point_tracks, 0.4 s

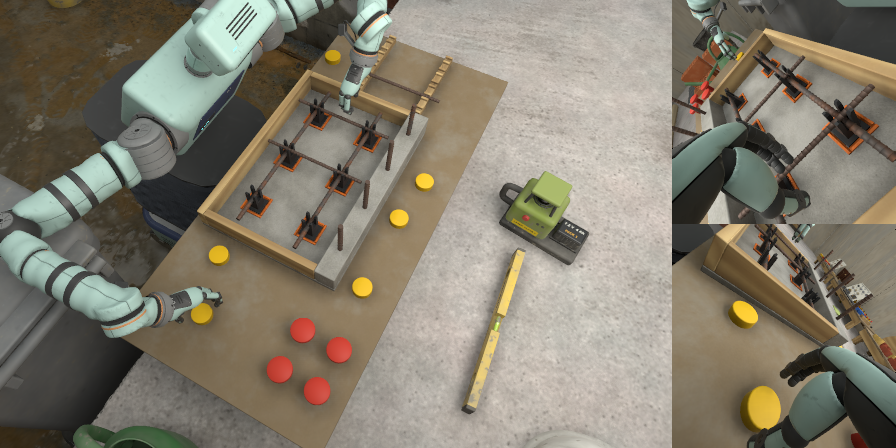R -292 180 1012, 1 47 88, 85 -47 24, 66, tips 12 0 105, 18 78 106, 3 78 106. L 39 -309 1204, 10 30 95, 45 -86 22, 31, tips 12 -17 105, 18 -61 106, 3 -61 105. Base. Camera 1217, 0 -47 -88
0: (180.1, 288.3, 0.906)
1: (177.6, 318.8, 1.001)
2: (215.2, 298.1, 1.022)
3: (0.012, 0.000, 0.105)
4: (0.018, 0.078, 0.106)
5: (0.003, 0.078, 0.106)
10: (347.2, 71.2, 1.090)
11: (355.2, 91.7, 1.209)
12: (346.1, 108.1, 1.198)
13: (0.012, -0.017, 0.105)
14: (0.018, -0.061, 0.106)
15: (0.003, -0.061, 0.105)
base: (0.000, 0.000, 0.000)

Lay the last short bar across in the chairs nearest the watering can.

0: (180.3, 288.1, 0.906)
1: (177.8, 318.7, 1.001)
2: (215.2, 298.0, 1.022)
5: (0.003, 0.078, 0.105)
10: (375.3, 51.9, 1.120)
11: (380.4, 73.6, 1.240)
12: (371.7, 89.5, 1.228)
13: (0.013, -0.017, 0.105)
